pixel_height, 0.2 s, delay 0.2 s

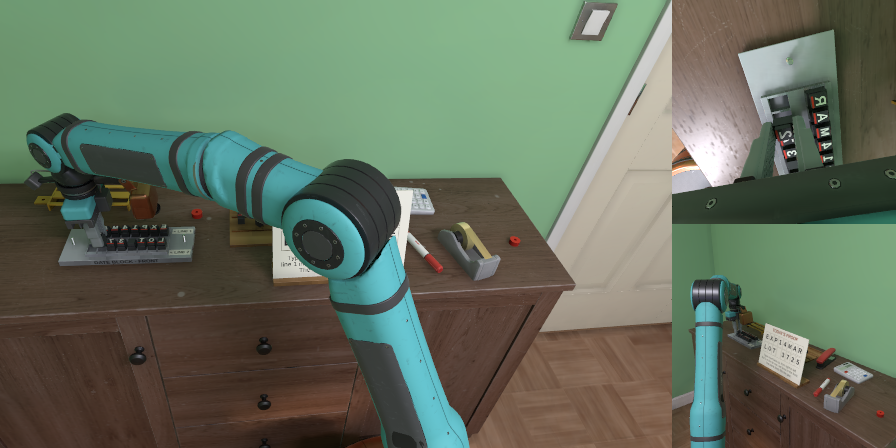R -421 690 725, 4 100 5, -15 -4 99, 21. Camera 745, 6 64 76, 100 -9 0

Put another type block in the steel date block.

R099239045500500500479
